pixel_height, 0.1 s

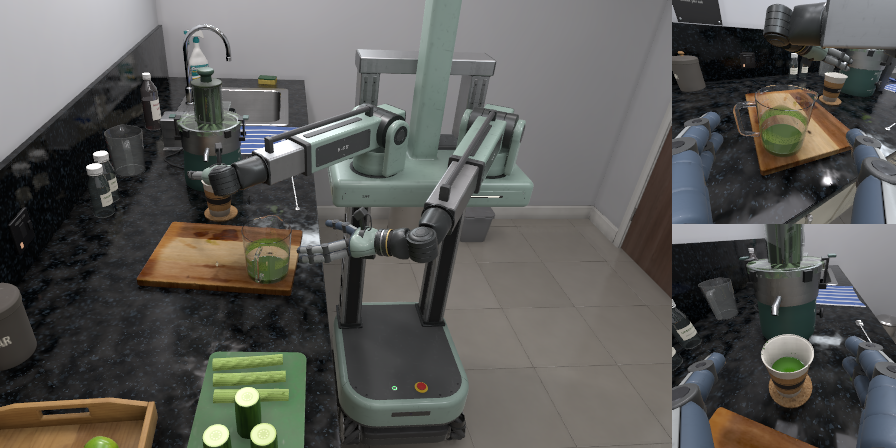R -301 620 1261, -28 34 90, 96 0 30, 122, tips 0 -70 145, 12 69 146, -12 69 147. L -11 634 966, -90 23 38, 39 0 92, 126, tips 0 74 146, 12 -72 147, -12 -72 147. Camera 797, 2 52 85, 100 -5 0

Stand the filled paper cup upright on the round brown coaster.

R215166195500498500501t500499501i500499501m500500500 L318238163t500500500i500500500m500500500
